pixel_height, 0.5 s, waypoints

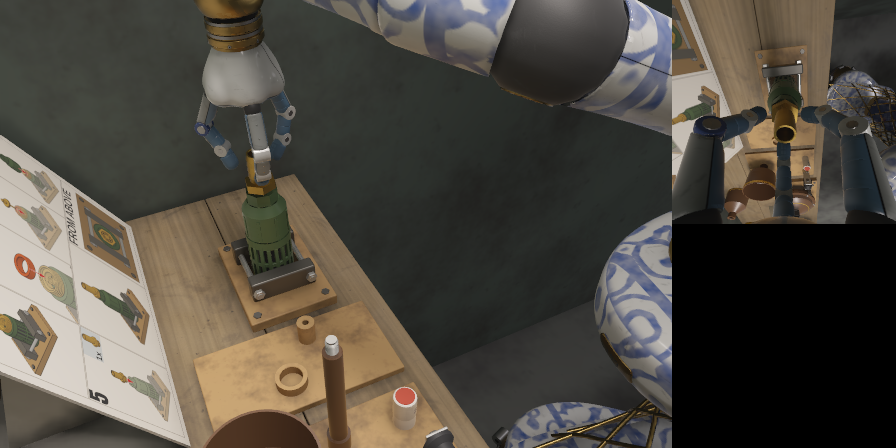R -115 380 597, 0 100 0, 98 0 -21, 45, tips 0 -31 147, 27 15 146, -26 15 146. Base. Camera 580, -3 63 78, 100 5 0

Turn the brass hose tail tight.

R256162196500374500503t500499500i502501500m498501500 B500500500
